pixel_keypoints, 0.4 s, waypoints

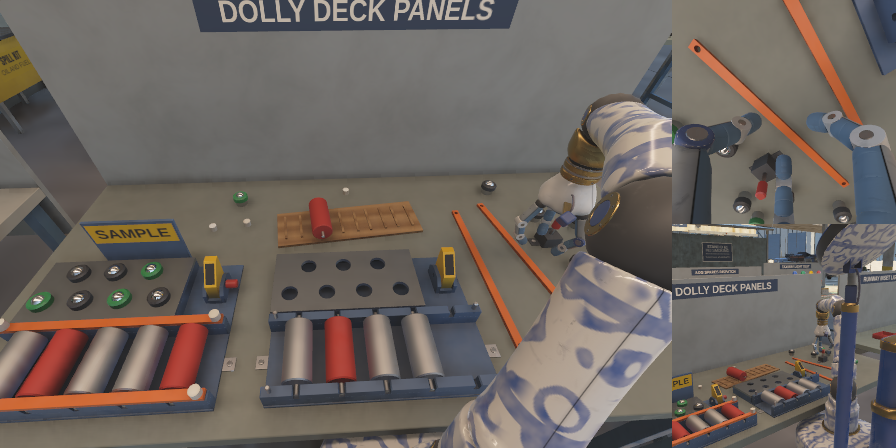R 422 30 639, 0 76 65, -47 -58 67, 52, tips 0 -34 146, 29 17 147, -30 17 147. Base. Camera 1417, 0 -73 -69

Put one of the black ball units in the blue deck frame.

R785474558761554558740521554t500500500i500500500m500500500 B500500500
